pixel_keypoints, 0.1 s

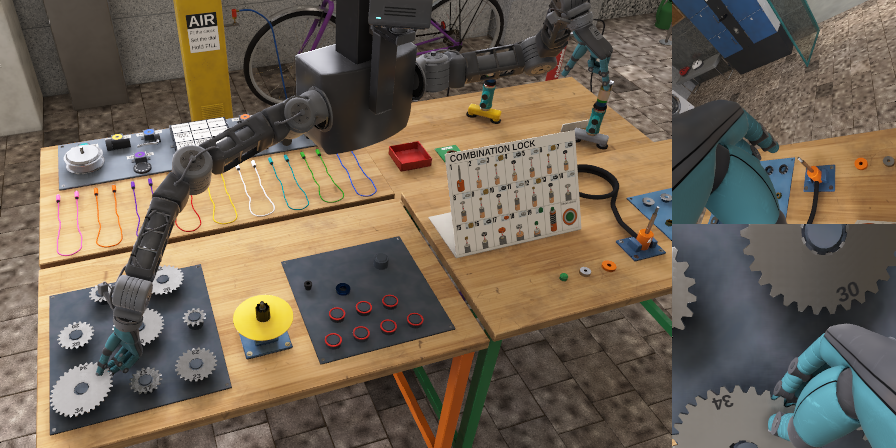R -548 346 1522, -59 80 -16, 32 40 86, 0, tips 16 42 123, 23 55 124, 9 53 125, -10 40 62. L 659 -381 1709, -1 77 64, -75 -43 50, 72, tips 15 12 123, 15 -106 124, 6 -44 74, -10 -40 66. Base. Camera 1303, 2 -76 -65

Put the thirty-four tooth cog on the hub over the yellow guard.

R302655504263712494269717497t502520491i499491496m496487493r500500497 L759219500732276499763291501t500500500i500500500m500500500r500500500 B500500500
